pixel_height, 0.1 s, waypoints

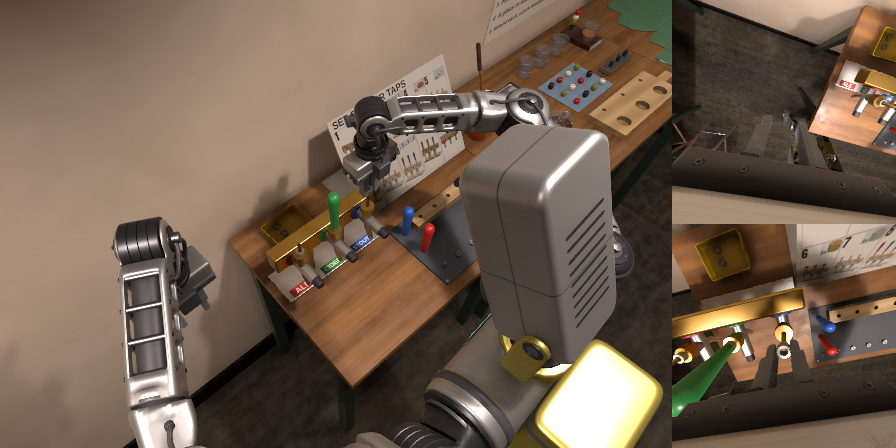R 52 804 649, 0 100 0, 76 0 65, 18. L -255 700 311, 0 100 0, 72 0 70, 34. Base. Camera 1052, -2 82 57, 100 3 0

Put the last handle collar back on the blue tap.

R368187247499500500483 L191310353500499500500 B500500500
